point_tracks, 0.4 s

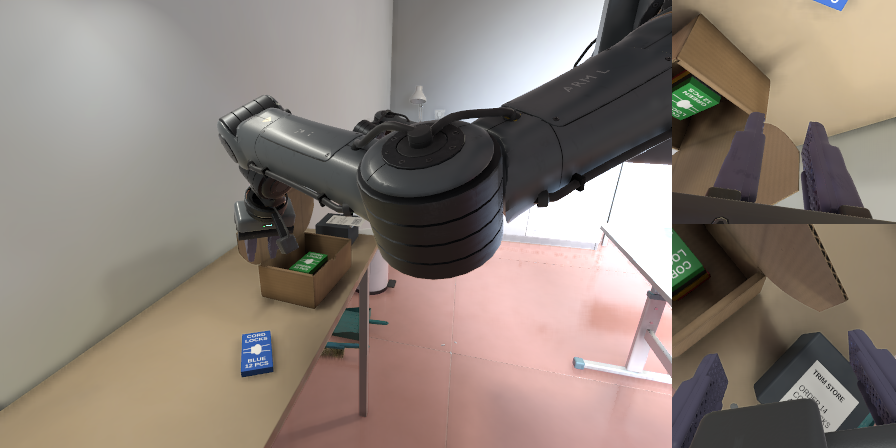R -12 -73 1068, -49 84 25, -57 -52 64, 94. L -143 51 698, -21 64 74, -93 12 -36, 30. Base. Camera 478, -2 -94 -35
0: (351.1, 162.2, 1.038)
1: (342.2, 207.8, 1.032)
2: (320.2, 189.3, 1.104)
10: (264.3, 208.1, 0.608)
11: (247.2, 251.8, 0.689)
12: (273.3, 247.9, 0.707)
base: (0.000, 0.000, 0.000)

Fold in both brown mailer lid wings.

0: (343.0, 152.8, 1.052)
1: (324.9, 191.5, 1.032)
2: (313.2, 182.0, 1.095)
10: (241.6, 193.8, 0.648)
11: (221.7, 226.4, 0.739)
12: (260.0, 222.0, 0.763)
